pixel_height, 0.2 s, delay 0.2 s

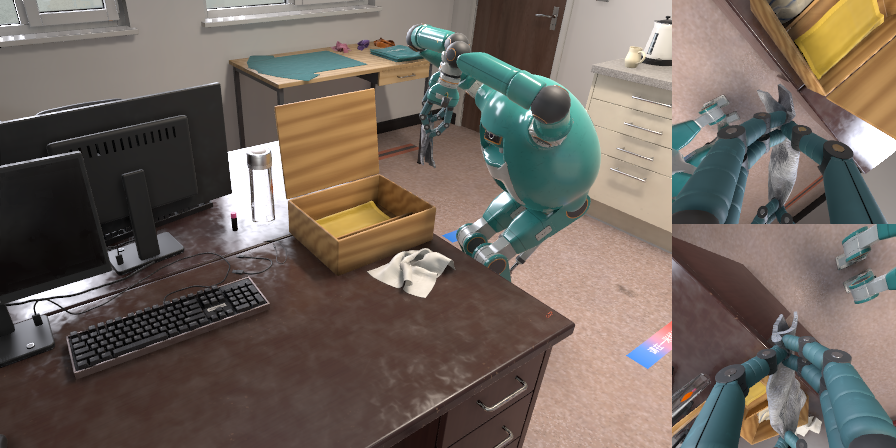R 323 549 1637, -21 98 4, 96 22 -16, 0, tips 0 -5 145, 12 6 147, -12 4 146. L 293 543 1479, -22 97 4, -96 -22 17, 0, tips 0 5 145, 12 -4 146, -12 -5 147. Base. Camera 810, 0 51 86, 100 -1 0

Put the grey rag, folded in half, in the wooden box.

R431115261t500518490i500485493m500486493 L430130267t500482491i500514493m500515493 B492533488
